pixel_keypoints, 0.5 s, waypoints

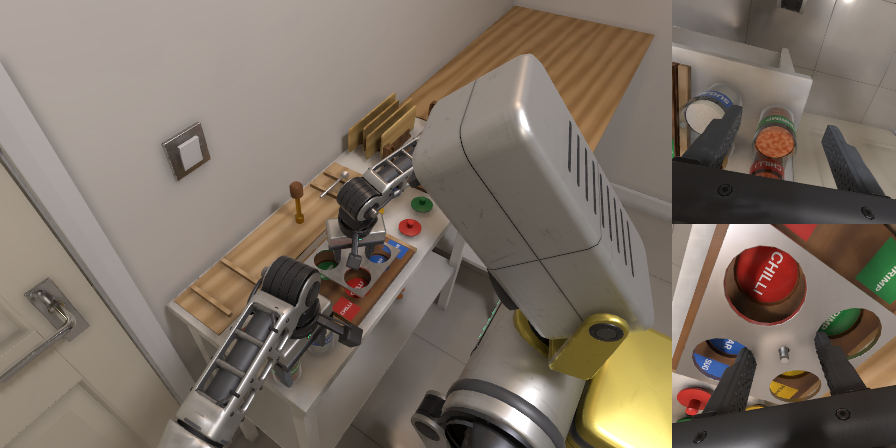R 36 66 924, -1 52 85, -99 12 -9, 55. L -54 221 705, 2 69 73, -59 59 -55, 76. Base. Camera 777, -2 -69 -72

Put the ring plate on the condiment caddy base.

R519502501536541502496548501 L461642500 B500500500
